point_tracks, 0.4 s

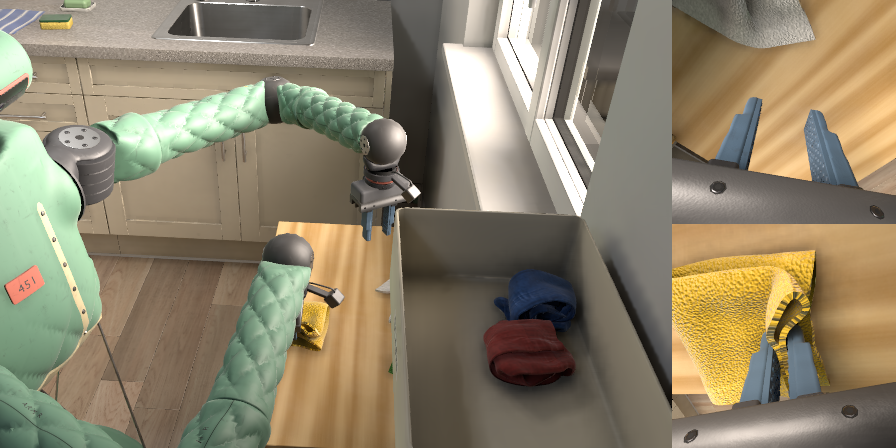R -84 203 1318, -2 69 72, -6 72 -69, 8. L 85 15 1434, -3 83 56, -89 24 -39, 37. Camera 933, 3 -83 -56
0: (288.8, 290.4, 1.231)
1: (291.5, 323.3, 1.328)
2: (290.0, 335.6, 1.308)
10: (379.5, 180.4, 1.367)
11: (363.9, 233.5, 1.423)
12: (387.5, 226.9, 1.445)

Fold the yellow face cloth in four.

0: (290.4, 272.8, 1.231)
1: (292.6, 309.2, 1.324)
2: (291.2, 319.9, 1.306)
10: (379.6, 180.4, 1.367)
11: (364.1, 233.5, 1.423)
12: (387.7, 226.9, 1.446)
